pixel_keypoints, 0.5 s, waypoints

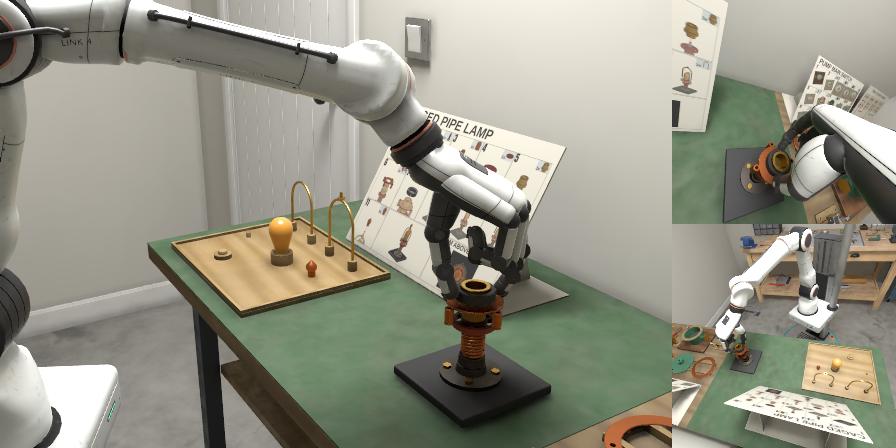R 179 76 948, 1 94 35, 100 2 -9, 26, tips 13 34 177, 29 100 178, 9 64 99, -14 58 89, -30 57 80. Camera 554, -1 -94 -35

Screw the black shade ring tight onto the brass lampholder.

R643452500616584500659586500t506494500i495506500m500500500r500500500l500500499
